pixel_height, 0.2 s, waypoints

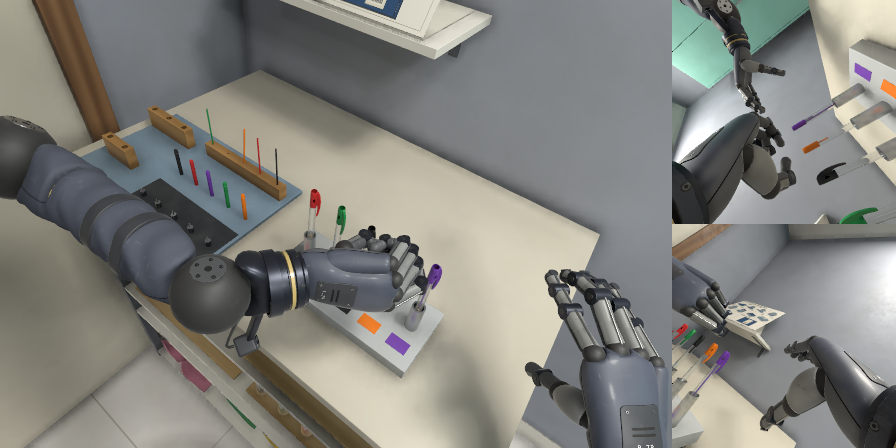R 257 372 215, -6 42 90, -3 -91 42, 96, tips 15 -12 123, 21 106 124, 4 106 125, -13 107 122, -28 104 102. L 103 360 311, 56 10 82, -83 0 56, 8, tips 17 -31 106, 18 -64 108, 6 -44 74, -10 -40 66, -22 -40 59. Base. Camera 553, 6 72 69, 100 -8 0

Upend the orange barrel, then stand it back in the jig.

R547327181t500500500i500500500m500500500r500500500l500500500 L396248186499501500501t501501500i500500500m500500500r500500500l500500500 B500500500
